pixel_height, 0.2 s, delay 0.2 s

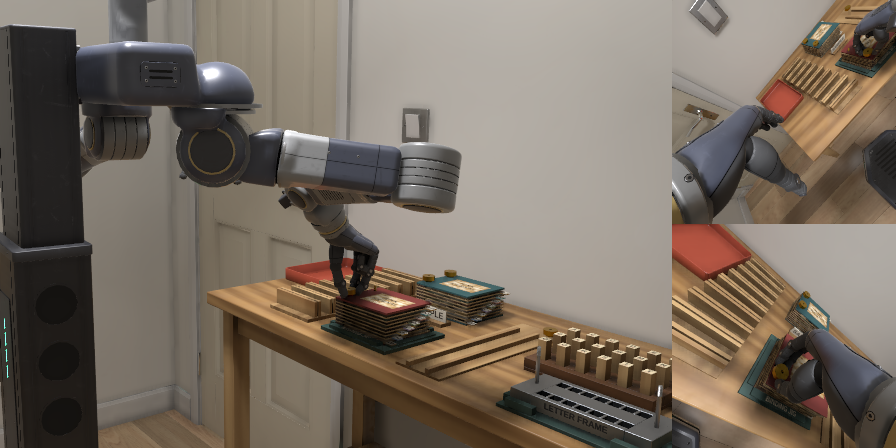R 33 370 1368, 0 100 1, 76 0 65, 17, tips 10 29 124, 24 61 125, 7 62 125, -11 43 56, -22 42 51. L -266 184 1586, -10 99 -7, -92 -12 -37, 96, tips 15 12 123, 21 -106 124, 4 -106 125, -13 -107 122, -28 -104 102. Base. Camera 443, 0 18 98, 100 -2 0

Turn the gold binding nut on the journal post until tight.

R348288072500547500484t510517495i498492497m499490496r500500500l501499501 L210175259 B500500500
